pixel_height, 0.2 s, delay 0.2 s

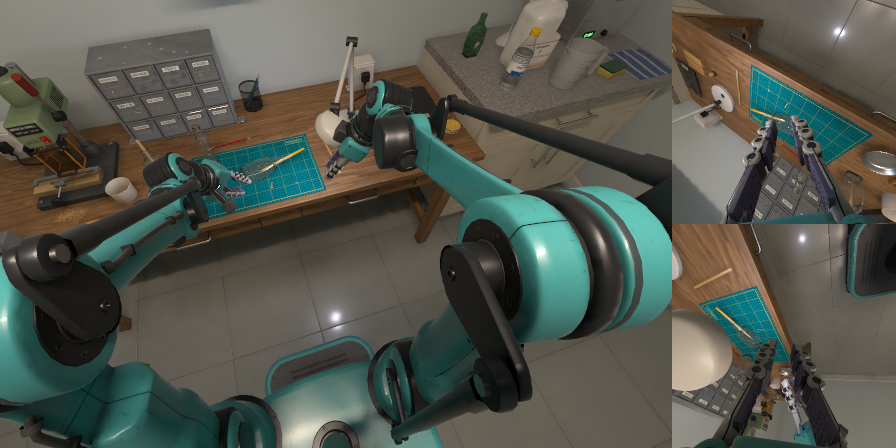R -13 580 513, -42 89 17, -21 9 -97, 22. L -255 643 507, 22 81 54, -55 56 -62, 22. Camera 865, 0 86 52, 100 0 0

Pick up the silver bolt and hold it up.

R330167284500500500500 L257183139502539545500
